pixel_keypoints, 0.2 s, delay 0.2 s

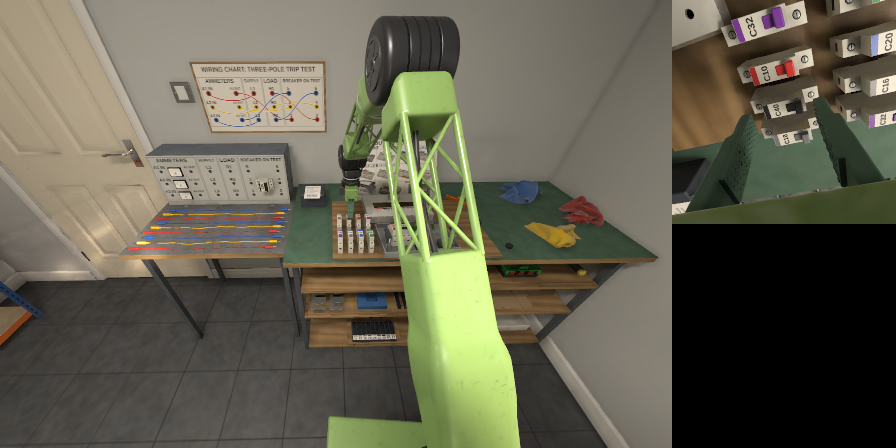R 57 -50 1014, 0 78 62, 3 62 -78, 55. Base. Head 3 38. Camera 694, 0 -78 -62

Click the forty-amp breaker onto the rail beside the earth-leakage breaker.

R514449512512477515513496506 B500500500
